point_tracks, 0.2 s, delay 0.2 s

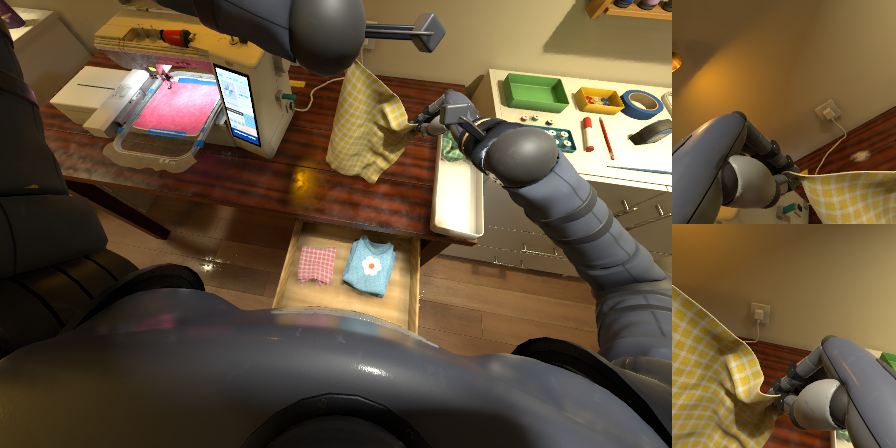R 166 -198 472, -43 -5 90, 28 -96 8, 0, tips 13 49 122, 23 51 126, 1 51 126, -13 47 122, -27 49 109. L 15 -292 399, 2 -5 100, -5 100 6, 0, tips 16 -43 125, 21 -52 126, 6 -47 124, -12 -47 121, -28 -49 109. Base. Camera 803, 0 -42 -91
0: (472.6, 101.5, 0.364)
1: (414.7, 131.0, 0.471)
2: (417.2, 122.0, 0.473)
3: (0.013, 0.049, 0.122)
4: (0.023, 0.051, 0.126)
5: (0.001, 0.051, 0.126)
6: (-0.013, 0.047, 0.122)
7: (-0.027, 0.049, 0.109)
10: (345.4, -12.6, 0.279)
11: (343.6, 60.5, 0.399)
12: (344.2, 48.5, 0.398)
13: (0.016, -0.043, 0.125)
14: (0.021, -0.052, 0.126)
15: (0.006, -0.047, 0.124)
16: (-0.012, -0.047, 0.121)
17: (-0.028, -0.049, 0.109)
base: (0.000, 0.000, 0.000)

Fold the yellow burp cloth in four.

0: (476.3, 89.3, 0.336)
1: (420.5, 127.4, 0.450)
2: (421.4, 117.3, 0.450)
3: (0.021, 0.080, 0.103)
4: (0.018, 0.029, 0.115)
5: (0.005, 0.038, 0.119)
7: (-0.028, 0.050, 0.109)
10: (314.3, 20.9, 0.298)
11: (327.0, 83.0, 0.418)
12: (329.8, 72.0, 0.417)
13: (0.021, -0.080, 0.104)
14: (0.019, -0.028, 0.115)
15: (0.005, -0.038, 0.120)
16: (-0.012, -0.047, 0.122)
